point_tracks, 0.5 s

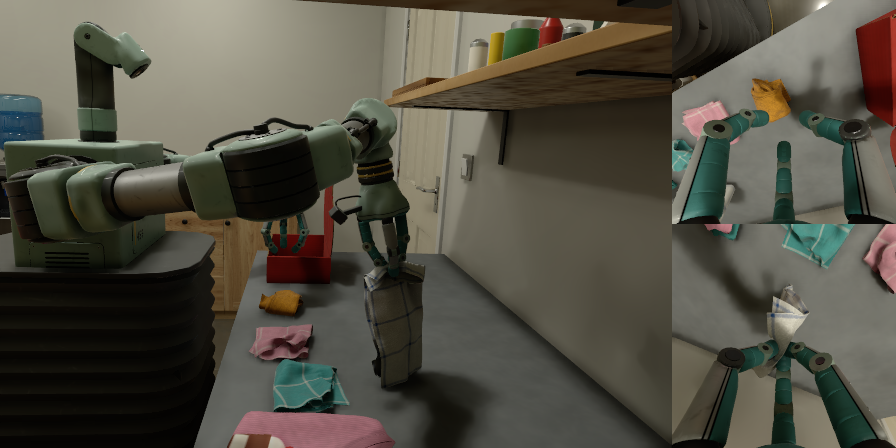R 96 72 790, 19 96 21, -9 -20 98, 1, tips 0 -14 147, 5 2 148, -5 2 148. L -128 54 1136, -4 98 20, -17 -20 96, 40, tips 0 28 147, 24 -14 147, -24 -14 147. Base. Camera 443, 4 -98 -20
0: (378.8, 197.2, 0.765)
1: (391.6, 266.3, 0.780)
2: (389.2, 262.8, 0.800)
3: (0.000, -0.014, 0.147)
4: (0.005, 0.002, 0.148)
5: (-0.005, 0.002, 0.148)
10: (284.3, 197.0, 1.112)
11: (282.7, 241.9, 1.165)
12: (284.2, 247.9, 1.107)
13: (0.000, 0.028, 0.147)
14: (0.024, -0.014, 0.147)
15: (-0.024, -0.014, 0.147)
base: (0.000, 0.000, 0.000)

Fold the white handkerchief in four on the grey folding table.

0: (377.2, 202.3, 0.786)
1: (390.0, 270.9, 0.794)
2: (385.9, 264.6, 0.830)
3: (0.000, 0.005, 0.137)
4: (-0.021, -0.011, 0.129)
5: (0.019, -0.011, 0.130)
10: (284.3, 197.0, 1.113)
11: (282.7, 241.9, 1.165)
12: (284.2, 247.9, 1.107)
13: (0.000, 0.028, 0.146)
14: (0.025, -0.014, 0.147)
